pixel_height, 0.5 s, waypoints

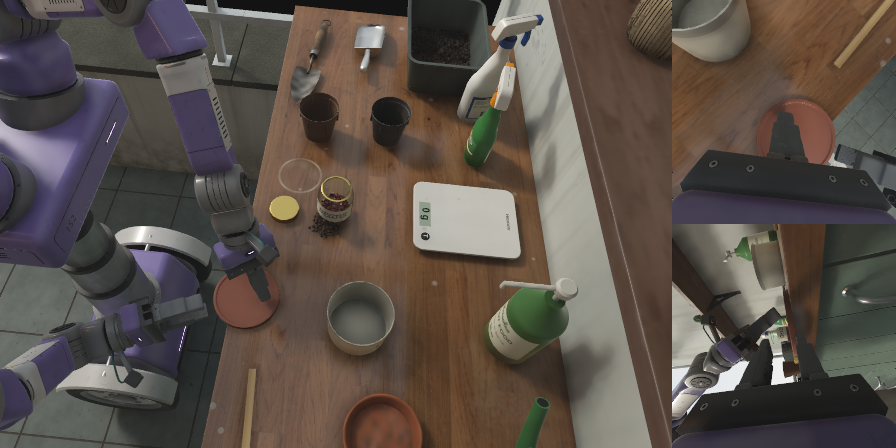R -207 844 324, 94 0 34, 0 100 0, 35. L -91 824 350, 24 89 -39, -87 1 -50, 0. Camera 862, 5 85 52, 100 -5 0

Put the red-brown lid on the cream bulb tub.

R197307019 L262279064500500500500
